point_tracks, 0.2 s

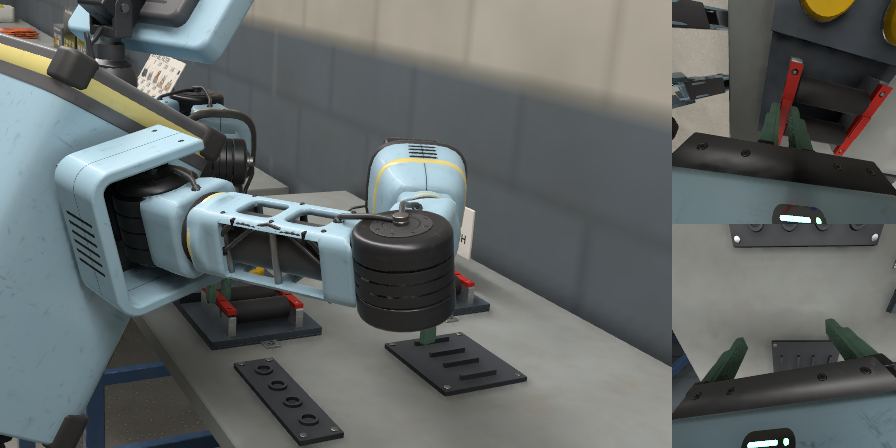R 80 126 1201, -7 96 27, -63 -25 74, 110. L -182 107 1397, -6 96 26, 89 -7 45, 13. Base. Camera 564, 6 -96 -28
0: (402.8, 231.1, 1.169)
1: (429.5, 334.3, 1.154)
2: (363.4, 302.4, 1.249)
10: (219.5, 217.4, 1.366)
11: (227.5, 291.2, 1.405)
12: (207.3, 293.4, 1.390)
base: (0.000, 0.000, 0.000)

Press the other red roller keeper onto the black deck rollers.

0: (403.0, 230.9, 1.169)
1: (429.6, 334.1, 1.154)
2: (363.5, 302.2, 1.249)
10: (219.4, 220.9, 1.367)
11: (223.5, 294.9, 1.403)
12: (211.2, 296.3, 1.395)
